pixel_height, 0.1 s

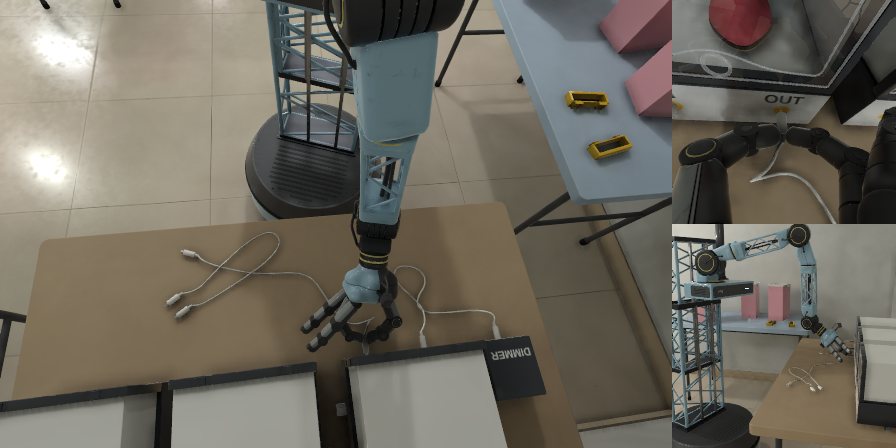R 124 836 68, -4 58 -81, -99 -13 -4, 5, tips 0 -16 159, 30 119 162, 0 12 160, -30 126 155. Camera 883, 7 92 38, 100 -7 0

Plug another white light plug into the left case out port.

R364341048493499499495t500513491i500505495m500480487r500500500
